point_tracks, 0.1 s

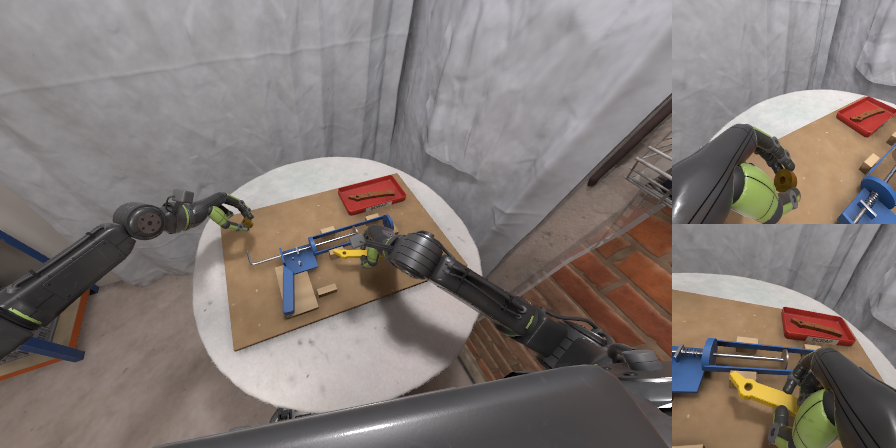R 67 79 645, -33 56 76, 6 -79 61, 6, tips 18 32 106, 18 61 108, 6 43 65, -10 40 58, -21 40 53. L -230 -6 653, 64 46 62, 2 79 -61, 19, tips 16 -29 124, 23 -62 125, 6 -65 125, -10 -43 56, -22 -42 51. Base. Head -9 52. Camera 626, 0 -61 -79
0: (384.1, 228.0, 0.555)
1: (361.4, 258.6, 0.637)
2: (361.3, 249.7, 0.653)
3: (0.018, 0.032, 0.106)
4: (0.018, 0.061, 0.108)
5: (0.006, 0.043, 0.065)
6: (-0.010, 0.040, 0.058)
7: (-0.021, 0.040, 0.053)
10: (199.2, 196.1, 0.579)
11: (243.3, 226.7, 0.641)
12: (246.3, 214.5, 0.665)
13: (0.016, -0.029, 0.124)
14: (0.023, -0.062, 0.125)
15: (0.006, -0.065, 0.125)
16: (-0.010, -0.043, 0.056)
17: (-0.022, -0.042, 0.051)
base: (0.000, 0.000, 0.000)
head: (-0.158, 0.908)

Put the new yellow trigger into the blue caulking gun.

0: (373.2, 230.0, 0.538)
1: (351.4, 258.0, 0.627)
2: (352.7, 251.2, 0.639)
3: (0.019, 0.043, 0.101)
4: (0.020, 0.051, 0.103)
5: (0.006, 0.043, 0.064)
6: (-0.009, 0.041, 0.057)
7: (-0.021, 0.041, 0.052)
10: (199.1, 196.0, 0.579)
11: (243.8, 224.3, 0.645)
12: (245.6, 216.7, 0.660)
13: (0.015, -0.039, 0.121)
14: (0.023, -0.060, 0.124)
15: (0.006, -0.056, 0.121)
16: (-0.011, -0.042, 0.056)
17: (-0.022, -0.042, 0.050)
head: (-0.160, 0.907)
